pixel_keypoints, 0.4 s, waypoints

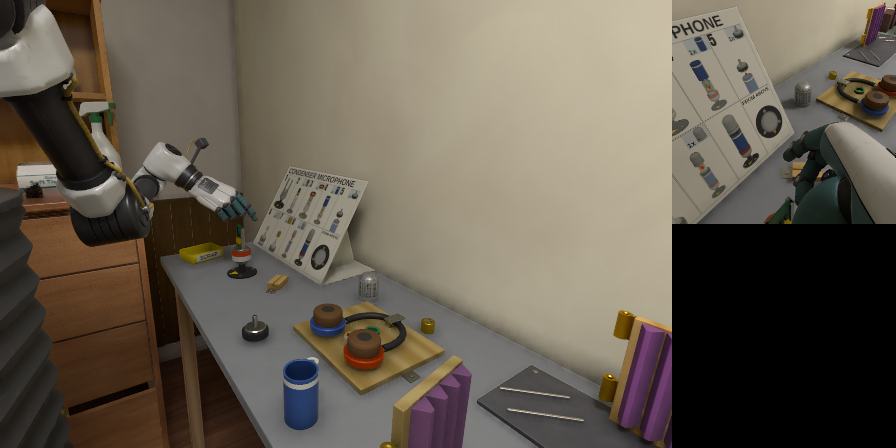R -260 -23 973, 29 64 71, 86 15 -49, 57, tips 15 -1 125, 18 96 126, 5 47 97, -10 41 65, -21 40 59. Base. Camera 402, 2 -97 -26

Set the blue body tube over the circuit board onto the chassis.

R379437499388482509419490490t500490498i506510499m501559528r500499501l500500500 B500500500
